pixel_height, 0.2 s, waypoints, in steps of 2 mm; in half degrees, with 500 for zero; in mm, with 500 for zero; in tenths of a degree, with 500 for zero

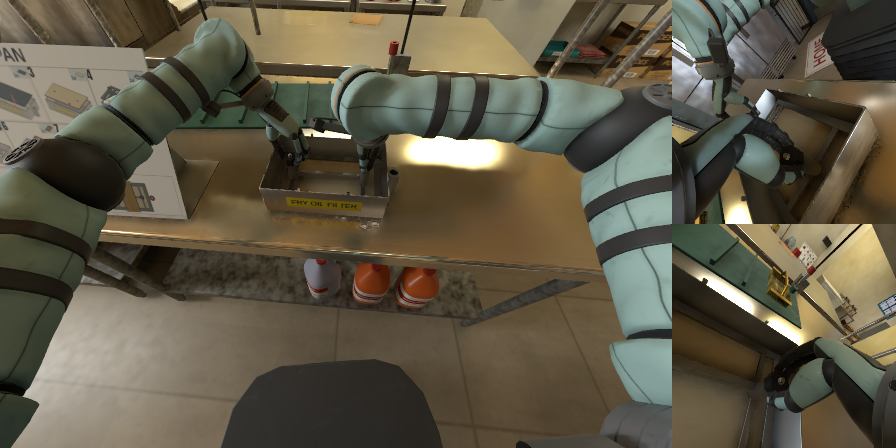R 73 330 390, 0 100 1, 46 0 89, 25, tips 10 20 105, 20 57 105, 5 57 105. L -97 330 404, 1 100 1, -93 0 36, 25, tips 15 -20 105, 21 -58 105, 5 -57 106. Base. Camera 1287, 1 83 56, 100 -1 0

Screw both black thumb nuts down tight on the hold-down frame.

R366161478499483499502t501499500i500503500m500502500 L289156478499482500503t499502500i500498500m500498500 B500500500
